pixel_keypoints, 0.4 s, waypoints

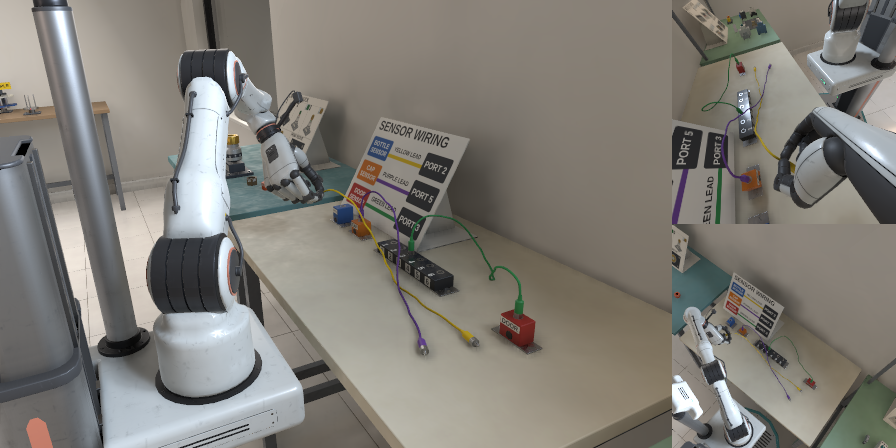R -35 -74 1340, 67 59 45, -7 65 -76, 0, tips 24 58 155, 26 77 157, 9 63 95, -14 59 84, -30 58 76. Base. Camera 529, -4 -93 -35

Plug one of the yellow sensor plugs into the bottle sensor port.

R455415521493443518493449518t503518490i504483490m500500499r499501499l501500500 B500500500
